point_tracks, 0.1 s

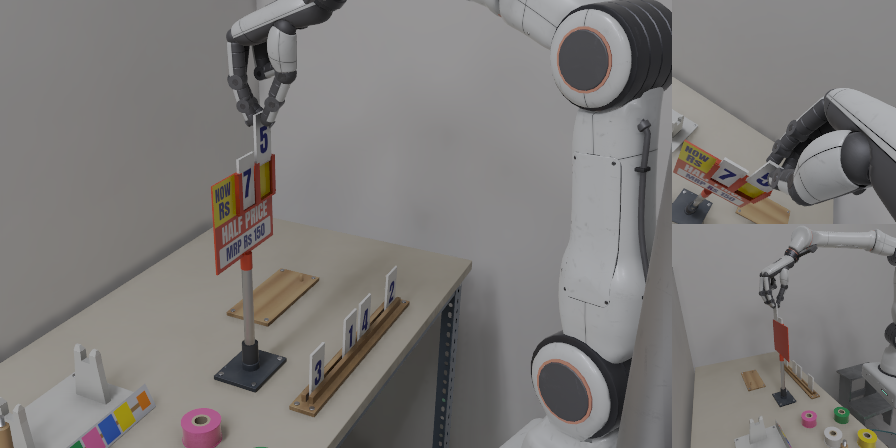R -111 -166 1210, -7 90 43, -89 -25 38, 0, tips 22 56 177, 34 76 178, 9 76 178, -15 61 79, -31 59 72. Base. Camera 771, 1 -91 -41
0: (263.5, 30.4, 1.159)
1: (266.4, 112.6, 1.206)
2: (254.9, 109.9, 1.214)
3: (0.022, 0.056, 0.177)
4: (0.034, 0.076, 0.178)
5: (0.009, 0.076, 0.178)
6: (-0.015, 0.061, 0.079)
7: (-0.031, 0.059, 0.072)
base: (0.000, 0.000, 0.000)

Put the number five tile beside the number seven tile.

0: (263.3, 31.7, 1.159)
1: (266.2, 113.8, 1.207)
2: (254.7, 111.1, 1.214)
3: (0.024, 0.072, 0.172)
4: (0.032, 0.070, 0.176)
5: (0.008, 0.068, 0.174)
6: (-0.014, 0.061, 0.079)
7: (-0.030, 0.059, 0.072)
